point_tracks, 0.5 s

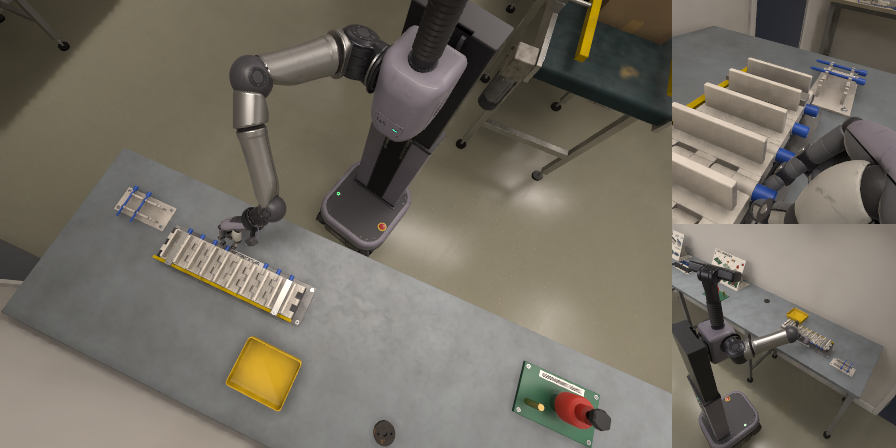R -304 63 852, -30 77 57, -91 -41 7, 2, tips 13 29 104, 14 48 106, 5 38 53, -8 36 47. Base. Camera 912, 5 -28 -96
0: (231.7, 211.9, 0.784)
1: (230.5, 247.0, 0.851)
2: (223.7, 243.8, 0.852)
3: (0.013, 0.029, 0.104)
4: (0.014, 0.048, 0.106)
5: (0.005, 0.038, 0.053)
6: (-0.008, 0.036, 0.047)
base: (0.000, 0.000, 0.000)

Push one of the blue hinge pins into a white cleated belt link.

0: (231.6, 211.9, 0.784)
1: (232.1, 247.9, 0.850)
2: (221.9, 243.1, 0.853)
3: (0.013, 0.021, 0.105)
4: (0.014, 0.057, 0.106)
5: (0.005, 0.038, 0.055)
6: (-0.008, 0.035, 0.049)
